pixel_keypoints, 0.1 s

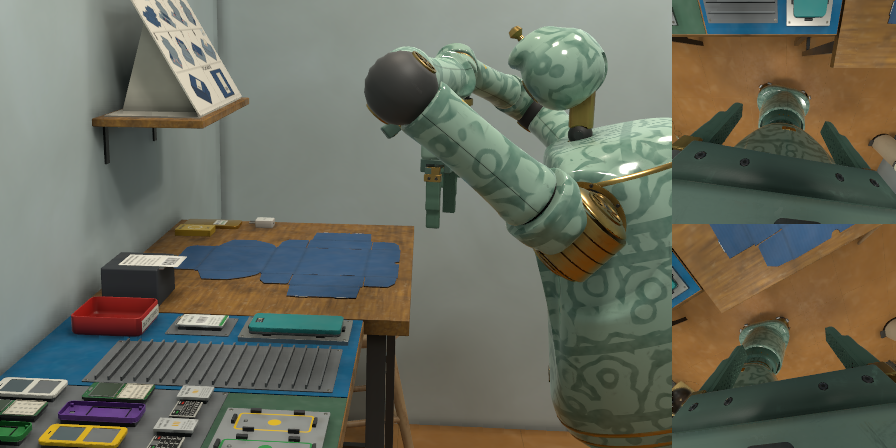R 226 -93 1795, -1 97 23, 32 -21 92, 110. L 168 -18 1474, -1 97 23, 32 -21 92, 110. Base. Camera 548, 1 -97 -23

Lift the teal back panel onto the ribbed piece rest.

R616336500 L606370500612470500594494500 B523504476
